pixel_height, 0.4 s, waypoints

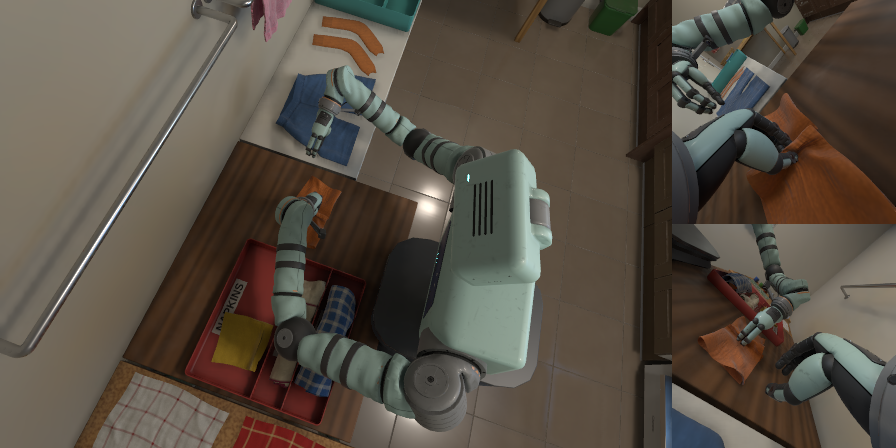R 17 932 602, -20 92 -34, -41 -40 -82, 23, tips 13 22 104, 17 57 105, 3 57 106. L 17 1011 442, 0 100 0, -38 0 -93, 2, tips 13 -32 103, 18 -47 104, 4 -48 104. Base. Camera 1024, 8 92 37, 100 -8 0

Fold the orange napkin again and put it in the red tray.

R314150091500500500501t500500500i500501500m500500499 L312211012500500500498t501489496i499507498m500504499 B500500500
